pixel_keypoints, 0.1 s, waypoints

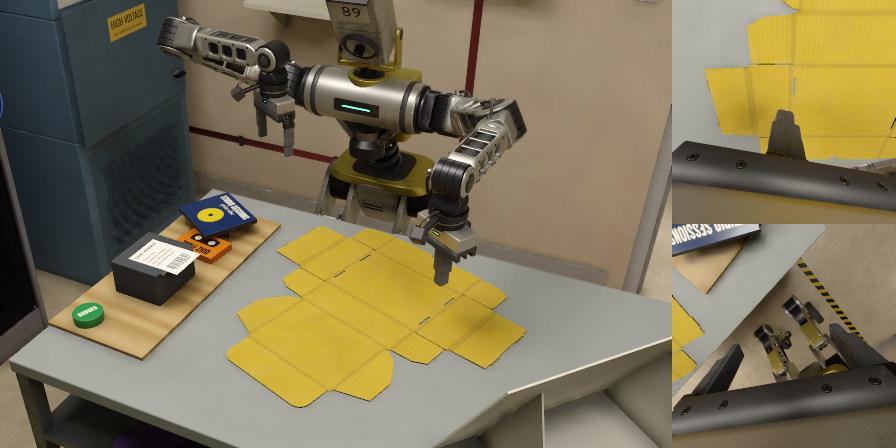R -143 -195 1787, -1 84 54, -57 -45 69, 110. L 193 98 1391, -1 84 54, -56 -45 69, 0. Camera 933, 1 -84 -54

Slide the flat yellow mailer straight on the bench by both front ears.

R438305498455392497426362497 L617495502608573502615581501
